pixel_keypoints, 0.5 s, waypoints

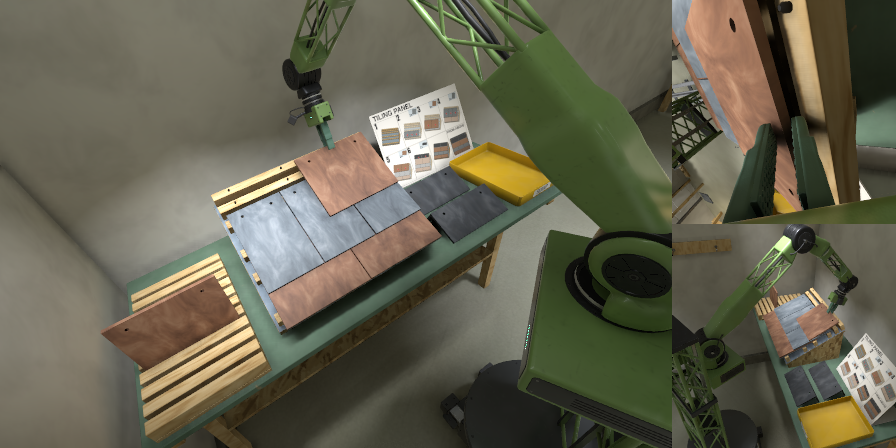R -17 -236 1019, 35 88 31, -41 -15 90, 16. Camera 712, -15 -74 -65

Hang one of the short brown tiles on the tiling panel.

R481334501497389499492390508
